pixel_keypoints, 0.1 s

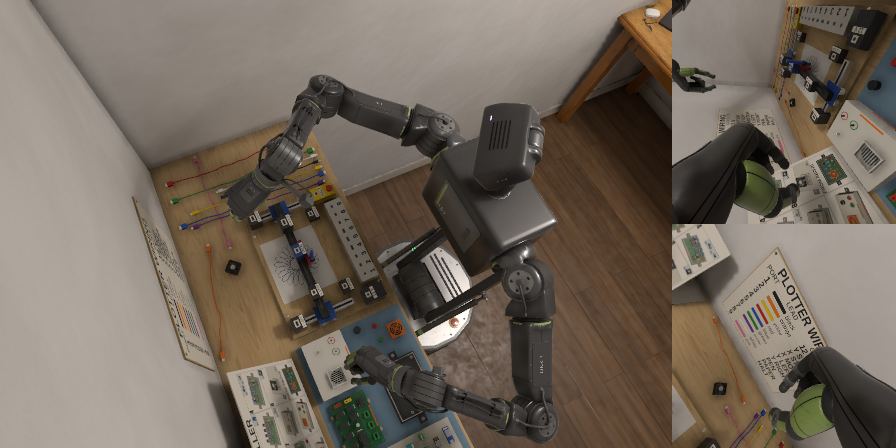R -218 -29 1141, -22 19 96, -72 63 -29, 11, tips 14 29 125, 15 66 126, 7 43 74, -10 40 66, -21 39 59. L 39 364 1138, -63 53 57, 42 85 -33, 10, tips 15 -29 124, 15 -64 125, 6 -43 74, -10 -40 66, -22 -39 60. Base. Camera 1424, 3 -38 -92

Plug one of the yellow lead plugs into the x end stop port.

R402450530410468526401475529t500500500i500500500m500500500r500499499l500500500 L548693500518731499511709501t499500500i500499500m500500500r500500501l501500501 B500500500
